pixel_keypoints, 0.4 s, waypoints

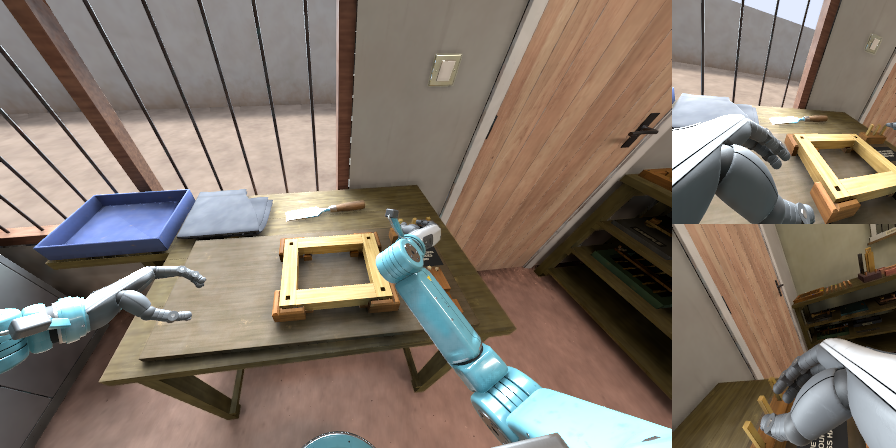R 213 3 624, -7 -25 96, 100 -5 6, 26, tips 15 26 125, 21 67 125, 4 67 125. L -279 140 430, 81 37 45, 10 68 -73, 56, tips 15 -11 124, 21 -82 126, 4 -82 126. Base. Head -9 43. Camera 575, 0 -73 -68

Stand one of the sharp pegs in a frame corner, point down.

R577527663557499623569498622t500500500i500500500m500500500 L276584500t500500500i500500500m500499500 B500500500
